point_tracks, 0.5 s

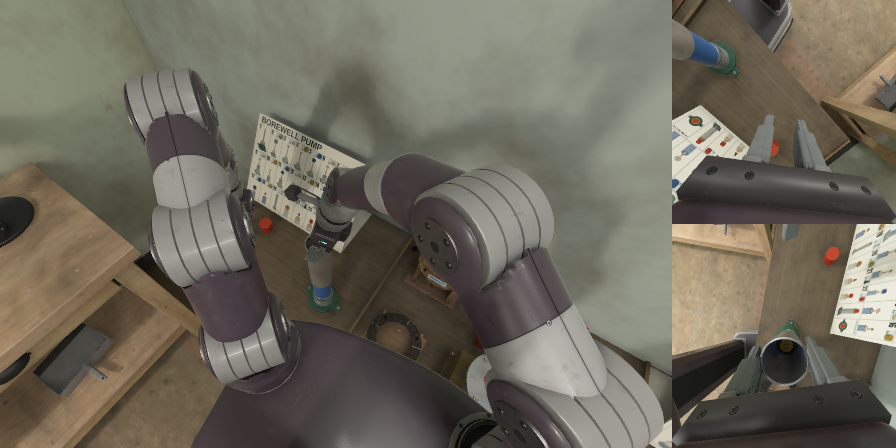R -46 47 700, -30 48 83, 24 -80 55, 58. L -248 17 812, 1 68 73, -100 2 -1, 29. Base. Head 24 56. Camera 932, 0 -56 -83
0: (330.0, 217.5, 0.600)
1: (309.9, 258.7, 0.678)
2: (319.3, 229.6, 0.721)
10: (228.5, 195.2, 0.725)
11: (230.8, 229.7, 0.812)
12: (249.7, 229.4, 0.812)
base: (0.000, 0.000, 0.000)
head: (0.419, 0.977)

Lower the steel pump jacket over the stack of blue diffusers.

0: (330.4, 220.3, 0.608)
1: (310.9, 258.7, 0.688)
2: (319.2, 232.5, 0.726)
10: (228.4, 195.2, 0.725)
11: (230.8, 229.7, 0.812)
12: (249.7, 229.3, 0.813)
